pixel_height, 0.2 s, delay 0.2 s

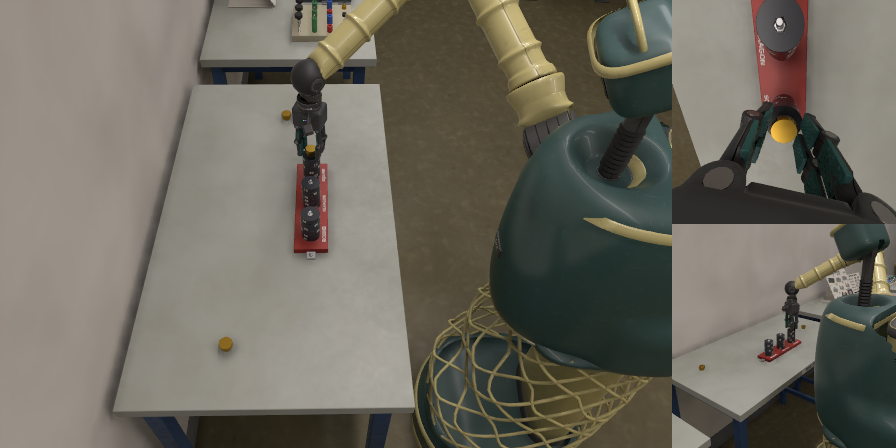R -63 1027 1122, 0 100 0, -95 0 31, 38. Base. Camera 1153, 0 77 64, 100 -1 0

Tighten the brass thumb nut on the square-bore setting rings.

R310146127500400500500 B500500500
